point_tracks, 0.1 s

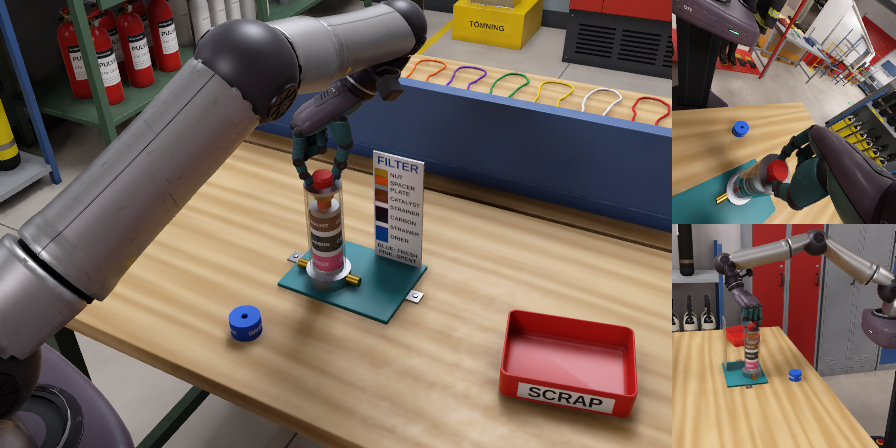R -21 -74 1055, 3 81 58, -99 9 -7, 14, tips 12 27 124, 20 65 126, 7 45 63, -10 43 56, -22 41 51. Base. Camera 762, -5 -81 -59
0: (316.5, 98.2, 0.985)
1: (331.7, 171.6, 1.056)
2: (309.1, 173.5, 1.054)
3: (0.012, 0.027, 0.124)
4: (0.020, 0.065, 0.126)
5: (0.007, 0.045, 0.063)
6: (-0.010, 0.043, 0.056)
7: (-0.022, 0.041, 0.051)
base: (0.000, 0.000, 0.000)

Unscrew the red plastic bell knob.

0: (316.2, 97.4, 0.983)
1: (333.0, 172.3, 1.051)
2: (309.0, 171.7, 1.056)
3: (0.014, 0.024, 0.124)
4: (0.016, 0.067, 0.126)
6: (-0.010, 0.042, 0.056)
7: (-0.021, 0.041, 0.052)
